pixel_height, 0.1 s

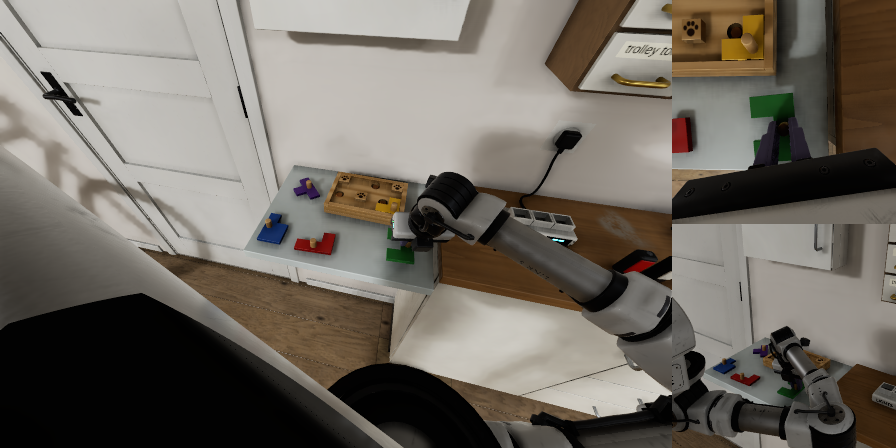R 170 466 363, 2 93 37, 100 0 -5, 14. Camera 522, 0 75 67, 100 0 0

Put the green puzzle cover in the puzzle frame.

R401219084500503500486
